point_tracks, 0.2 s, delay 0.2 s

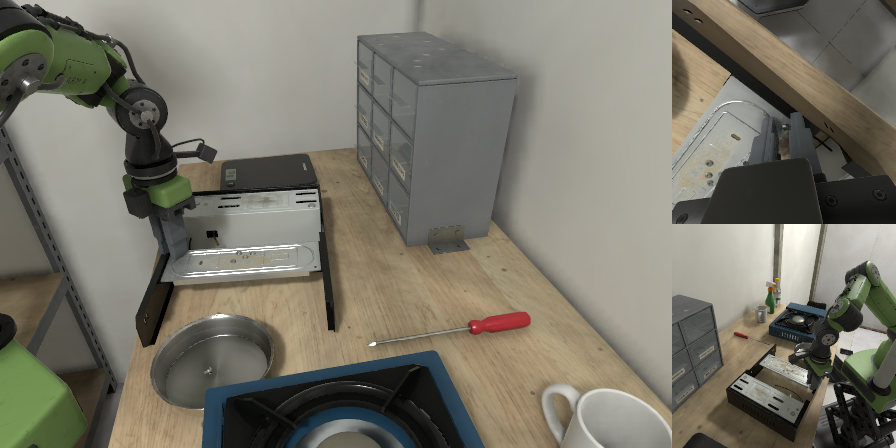R -258 35 704, 2 84 53, -84 -28 47, 15. Camera 1335, -2 -84 -54
0: (154.2, 177.1, 0.640)
1: (179.7, 248.5, 0.696)
2: (165.1, 241.9, 0.713)

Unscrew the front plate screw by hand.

0: (154.2, 177.8, 0.641)
1: (176.4, 248.0, 0.699)
2: (169.0, 243.6, 0.710)
